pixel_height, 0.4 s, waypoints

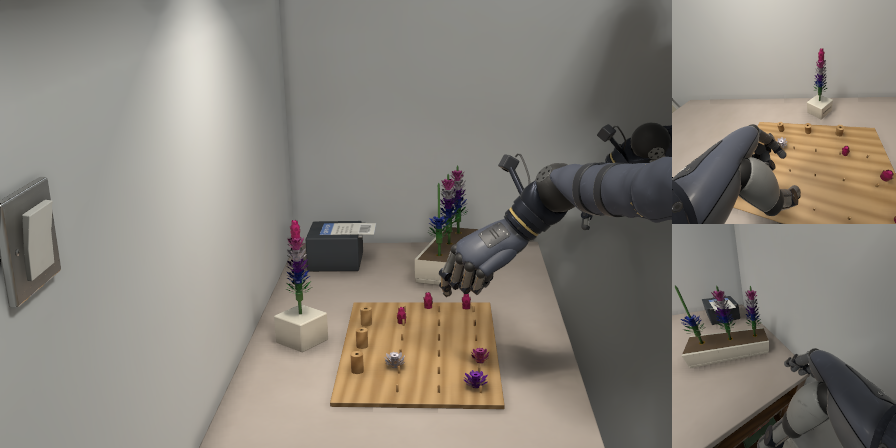R 441 548 1706, -45 86 -22, -49 -3 87, 96, tips 15 -12 123, 21 106 124, 4 106 125, -13 107 122, -28 104 102. L 180 529 1306, -18 90 39, 91 0 41, 27, tips 15 -17 124, 15 -76 125, 6 -43 74, -10 -40 66, -22 -39 59. Camera 652, -1 30 95, 100 5 0

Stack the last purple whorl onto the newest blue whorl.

R564216104500500500500t500500500i500500500 L476356059500465499501t500500500i500500500m500500500r500500500l500500500
